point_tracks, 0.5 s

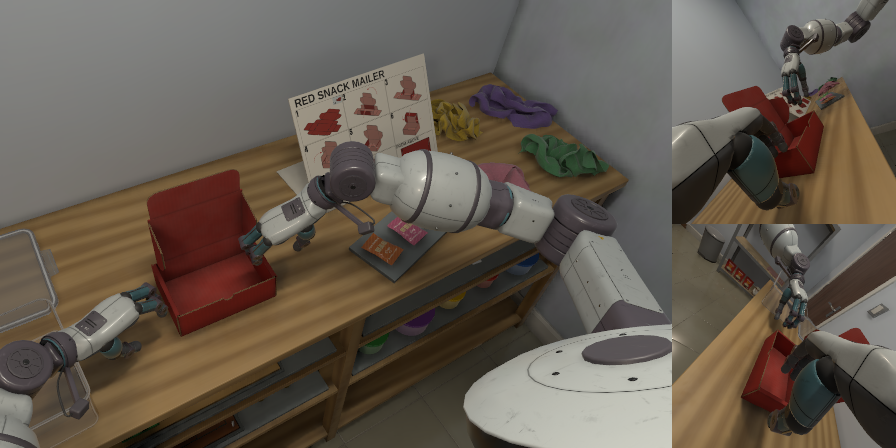R -118 53 1132, -22 47 86, -91 22 -35, 67, tips 21 14 153, 30 103 155, 6 99 153. L -361 196 1052, 18 26 95, -50 85 -14, 57, tips 22 -19 153, 30 -97 154, 6 -97 154. Base. Camera 1034, 10 -66 -75
0: (285.7, 221.4, 1.030)
1: (296.9, 244.0, 1.148)
2: (256.6, 254.0, 1.117)
3: (0.021, 0.014, 0.153)
4: (0.030, 0.103, 0.155)
5: (0.006, 0.099, 0.153)
10: (108.2, 320.3, 0.938)
11: (132.9, 344.6, 1.047)
12: (155.4, 308.6, 1.058)
13: (0.022, -0.019, 0.153)
14: (0.030, -0.097, 0.154)
15: (0.006, -0.097, 0.154)
base: (0.000, 0.000, 0.000)

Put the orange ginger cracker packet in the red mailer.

0: (285.7, 221.4, 1.030)
1: (300.9, 243.1, 1.151)
2: (252.5, 255.1, 1.114)
3: (0.022, -0.013, 0.152)
4: (0.022, 0.129, 0.153)
5: (0.009, 0.054, 0.094)
10: (108.2, 320.3, 0.938)
11: (132.9, 344.6, 1.047)
12: (155.5, 308.7, 1.058)
